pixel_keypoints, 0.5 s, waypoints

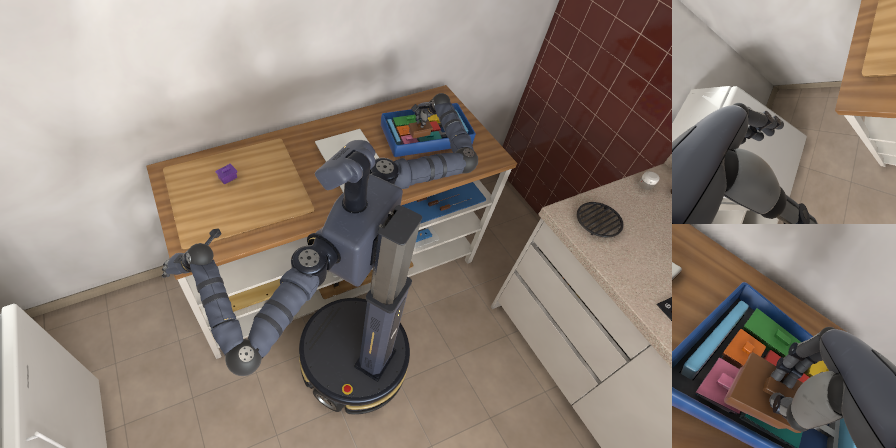R 382 -451 2146, -1 61 79, -24 -77 59, 10, tips 14 35 123, 23 60 124, 6 61 124, -10 43 55, -22 42 51. L -477 163 1544, -1 61 79, 91 33 -24, 96, tips 15 12 123, 21 -106 124, 4 -106 125, -13 -107 122, -28 -104 102. Base. Camera 1572, 1 -61 -79

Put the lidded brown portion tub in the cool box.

R623311518618344519616341516t502524490i498487495m500488494r500499501l500500500 L343543500 B500500500
